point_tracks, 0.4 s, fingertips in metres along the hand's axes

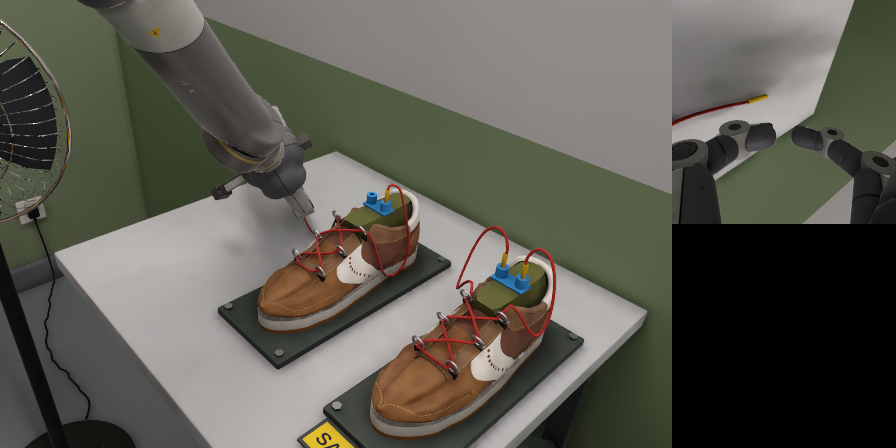R -77 -74 1017, 15 16 98, -47 -86 21, 14, tips 0 -20 158, 30 125 157, 0 17 161, -30 124 157. Camera 551, 3 -84 -54
0: (273.3, 162.1, 0.900)
1: (295.0, 188.4, 1.014)
2: (286.1, 171.8, 1.021)
3 thumb: (0.000, -0.020, 0.158)
4 index: (0.030, 0.125, 0.157)
5 middle: (0.000, 0.017, 0.161)
6 ring: (-0.030, 0.124, 0.157)

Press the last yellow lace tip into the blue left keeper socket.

0: (260.9, 147.1, 0.915)
1: (292.2, 189.7, 1.012)
2: (292.2, 172.2, 1.026)
3 thumb: (0.000, -0.021, 0.158)
